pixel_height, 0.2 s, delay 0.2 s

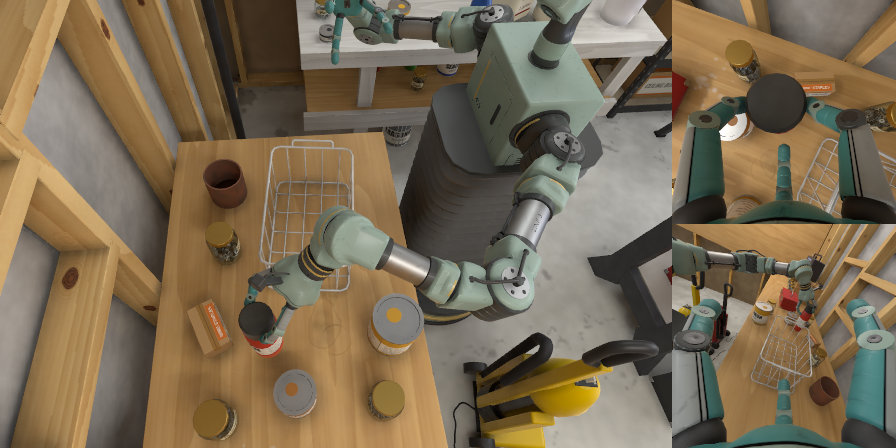R 53 574 813, 8 13 -99, -99 12 -7, 142, tips 0 -82 147, 71 41 147, -71 41 147. L -106 736 227, -58 76 -30, -73 -33 59, 74, tips 0 32 150, 36 -29 148, -49 -28 147. Camera 951, 3 87 49, 100 -3 0

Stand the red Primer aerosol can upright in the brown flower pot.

R350031377500500500500 L254279317500513500485t500483495i484522495m500499500
